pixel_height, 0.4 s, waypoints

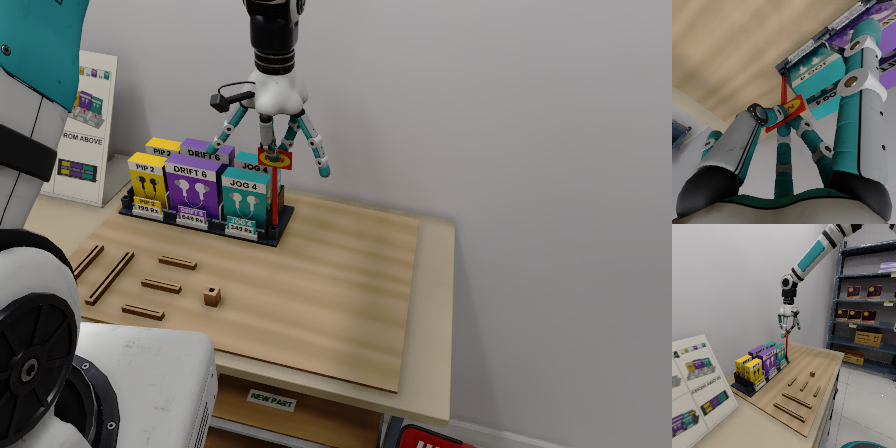R -66 426 713, 1 100 4, 21 -4 98, 3, tips 0 -8 147, 100 -32 140, 6 8 148, -6 9 148, -93 -30 143. Base. Camera 637, 6 63 78, 100 -9 0

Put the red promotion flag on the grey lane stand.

R274152209497503501497t500506497i503499498m495494496r505494496l500500500 B500500500
